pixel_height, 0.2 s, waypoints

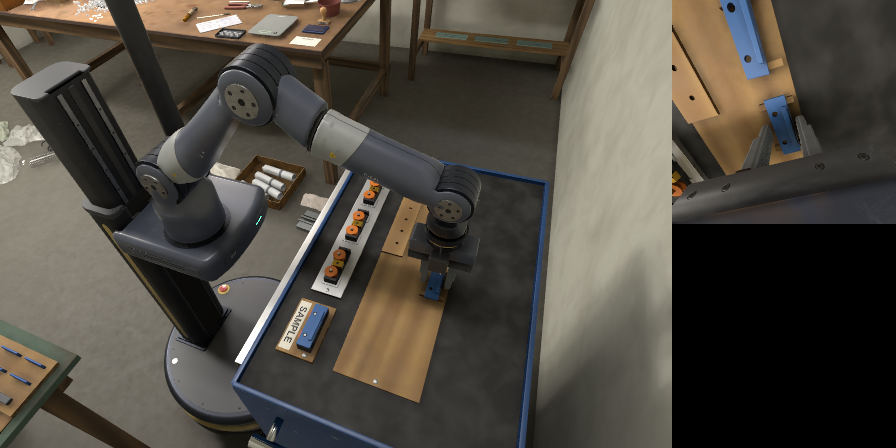R 149 659 441, 0 100 0, 93 0 -38, 35. Base. Camera 678, -5 74 67, 100 7 0

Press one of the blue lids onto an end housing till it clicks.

R436277019500500500479
